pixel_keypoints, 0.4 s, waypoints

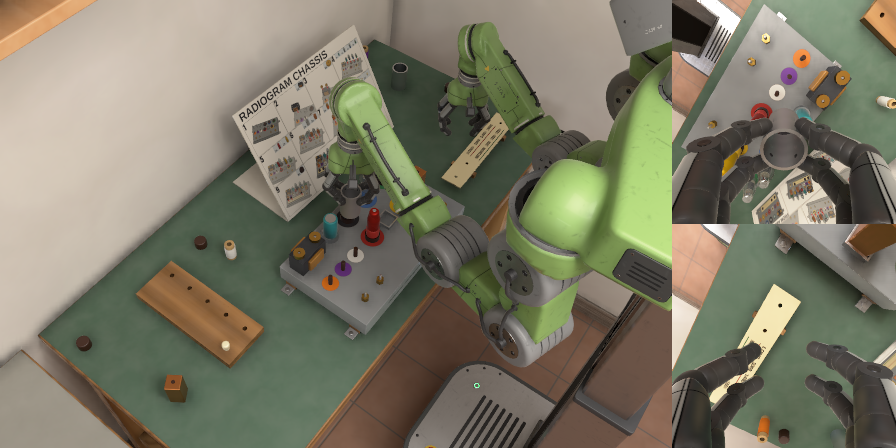R 302 -238 1650, -1 59 81, -100 -4 2, 42, tips 18 -29 146, 18 29 147, -18 29 146, -18 -29 147. L 30 -63 1386, -1 59 81, -100 -4 2, 20, tips 20 17 145, 18 -19 145, -18 -18 145, -18 17 145. Base. Camera 1341, 1 -59 -81

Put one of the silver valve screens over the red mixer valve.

R631297500634353500612352500t500500500i500501500m500500500r500501500 L541382522531441519544440521t498480491i502530486m502528486r502471486 B500500500
